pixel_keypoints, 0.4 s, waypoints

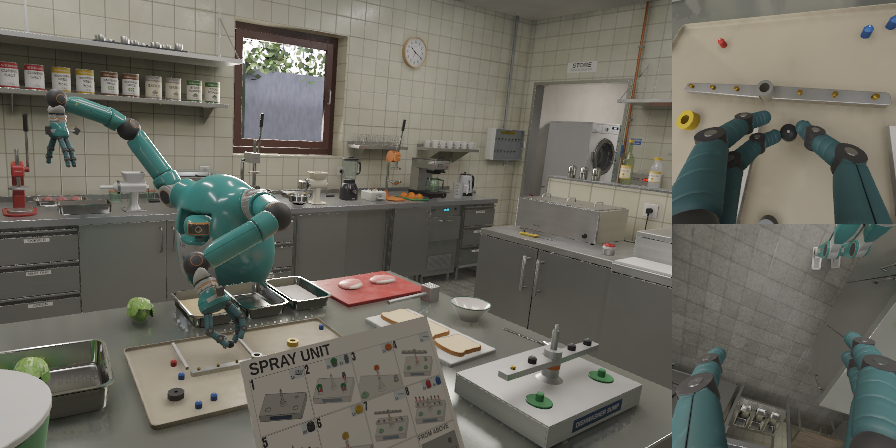R -1057 -239 1939, -6 98 19, 85 15 -50, 126, tips 0 -75 146, 12 74 147, -12 74 147. L -285 311 1380, 48 84 -26, -79 28 -55, 21, tips 0 22 148, 12 -22 146, -12 -10 146. Base. Camera 640, 6 -98 -19

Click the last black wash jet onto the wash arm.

R223358500 L376624504391684507398679500t500497499i500500500m500504499 B500500500
